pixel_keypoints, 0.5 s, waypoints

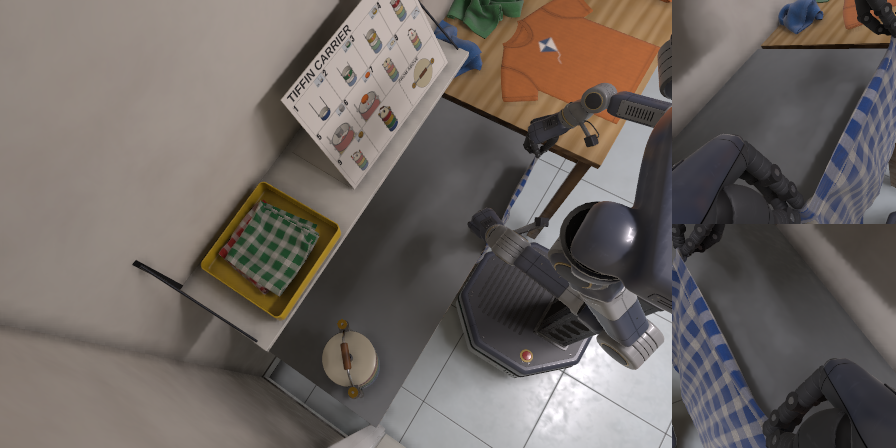R 587 -210 1462, 17 42 89, -99 7 16, 0, tips 17 41 125, 25 46 124, 8 53 125, -10 43 56, -22 42 51. L 430 17 1401, 27 31 91, 40 82 -40, 0, tips 14 -40 125, 24 -51 126, 6 -52 126, -10 -43 56, -22 -41 51. Base. Camera 1484, -13 -34 -93

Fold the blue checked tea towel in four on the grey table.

R698351513693387512686388512t500523490i495490495m498489494r500500500l500500500 L642483513645506513641497512t503474489i496512495m499513493r500500500l500500500 B500500500
